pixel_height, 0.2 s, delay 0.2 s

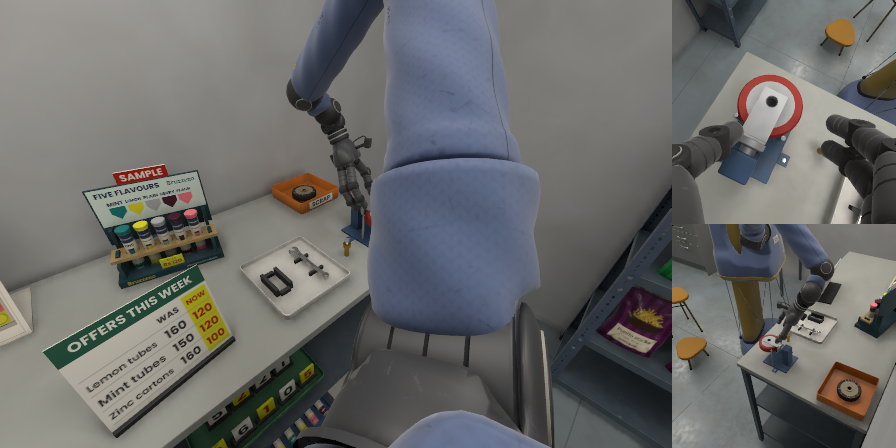R 87 417 763, 42 86 -28, -42 -9 -91, 86, tips 0 -55 177, 15 54 178, -15 53 178. Base. Head -62 34. Camera 580, 0 56 83, 100 0 0

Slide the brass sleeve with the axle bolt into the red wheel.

R356200168500439530470t500512492i500479482m500479482 B500500500 E500500
